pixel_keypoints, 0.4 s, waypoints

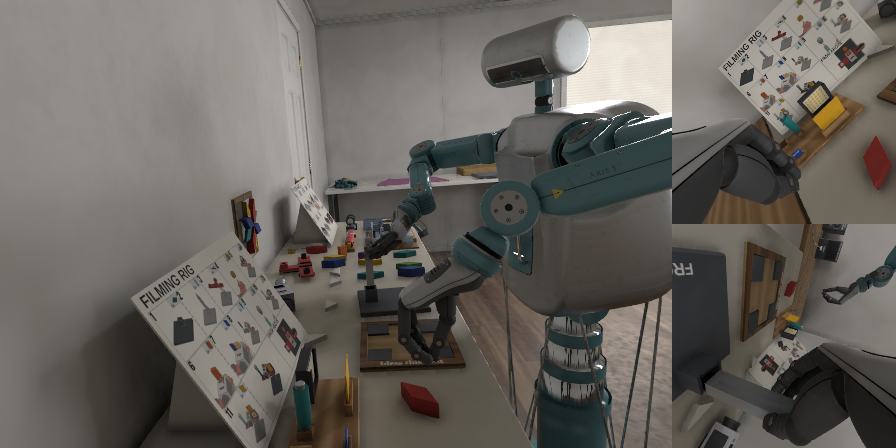R 94 73 1165, -82 56 11, 0 19 -98, 20, tips 15 28 124, 24 63 126, 7 63 125. L 130 177 604, 8 98 19, 99 -7 -8, 0, tips 15 -43 124, 24 -52 125, 7 -52 125. Base. Camera 454, -8 -98 -19

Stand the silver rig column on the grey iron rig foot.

R572508500533544493535547506t502523492i498488496m499490496 L589565500t500498499i500502499m500501499 B500500500
